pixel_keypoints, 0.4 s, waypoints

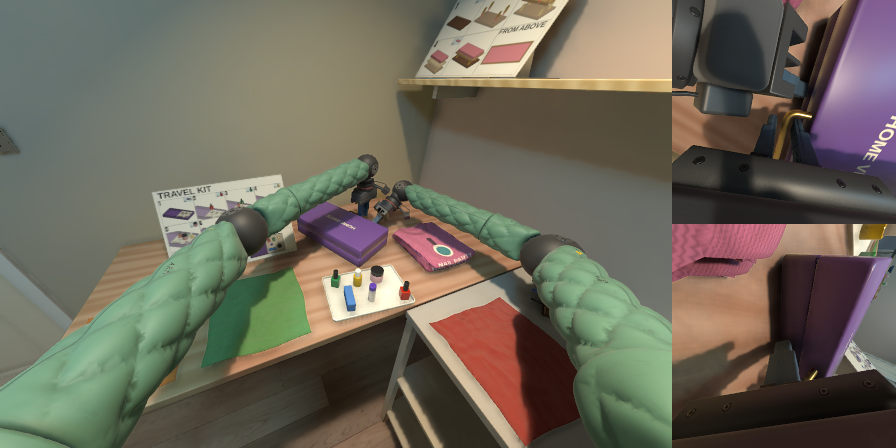R 137 19 924, -67 74 2, -27 -22 -94, 0. L 112 -36 934, 0 84 54, -68 40 -61, 21. Base. Camera 542, 0 -84 -54

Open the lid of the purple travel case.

R551473500 L528446500525486507528484493
